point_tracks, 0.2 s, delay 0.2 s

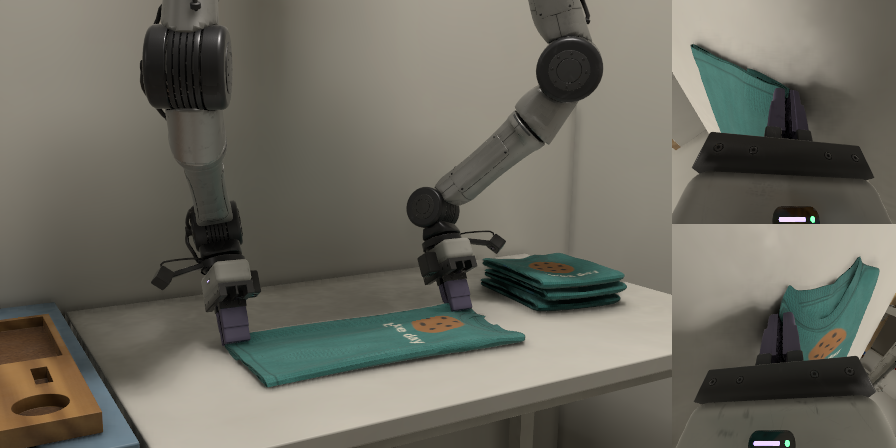R 207 136 1304, 21 94 -29, 37 -35 -86, 4. L -150 165 1141, 20 93 -29, -37 35 86, 4. Base. Camera 385, 0 -98 -18
0: (439.6, 236.8, 1.338)
1: (453.7, 305.1, 1.314)
2: (460.7, 301.5, 1.294)
10: (221.1, 257.7, 1.176)
11: (232.1, 336.2, 1.151)
12: (236.2, 332.5, 1.131)
base: (0.000, 0.000, 0.000)

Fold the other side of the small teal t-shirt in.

0: (437.8, 236.2, 1.344)
1: (451.8, 304.3, 1.320)
2: (458.9, 300.6, 1.299)
10: (221.2, 257.6, 1.177)
11: (232.2, 336.0, 1.152)
12: (236.3, 332.3, 1.131)
